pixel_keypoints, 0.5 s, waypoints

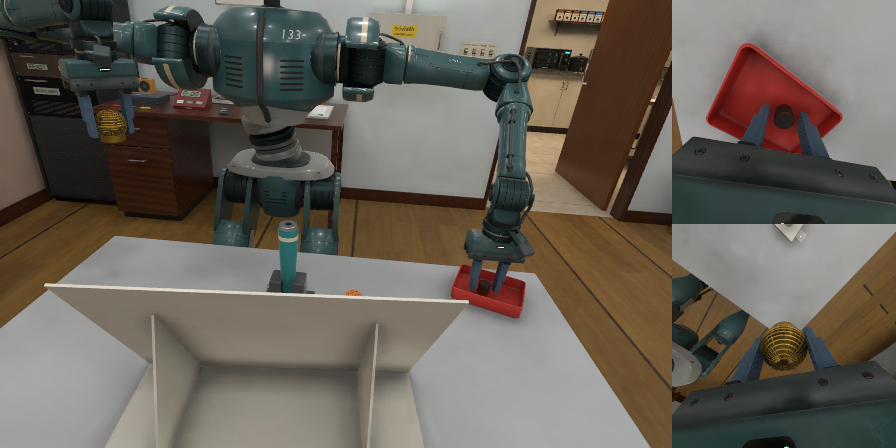R -423 -180 741, -5 90 44, -68 29 -68, 53. L 318 131 842, -6 90 44, -100 -9 3, 39. Base. Camera 506, 5 -89 -45

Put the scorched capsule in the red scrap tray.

R262254500293353496258360505 L662508492633580494663585493 B500500500
